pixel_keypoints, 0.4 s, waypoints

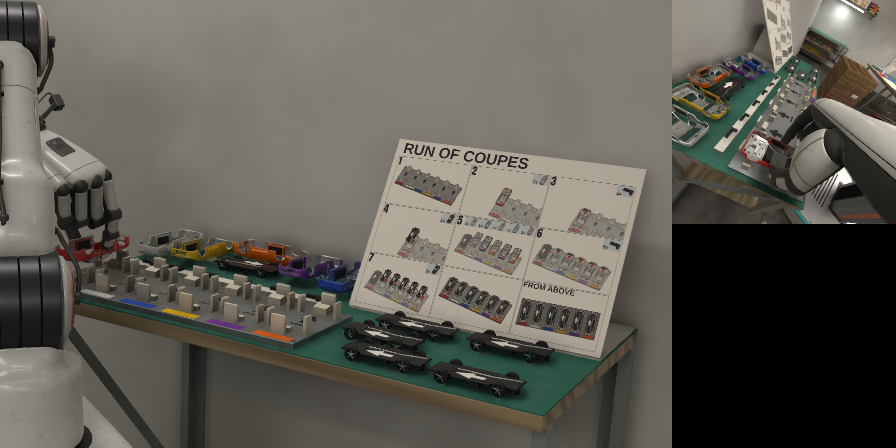R -418 22 1827, 7 93 37, 86 13 -49, 31, tips 21 30 176, 22 102 178, 9 64 89, -15 61 79, -31 60 72. Base. Camera 497, 5 -98 -21

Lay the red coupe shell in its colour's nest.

R245422501248519499264523503t501519496i502483497m500499501r500501500l501499501 B500500500
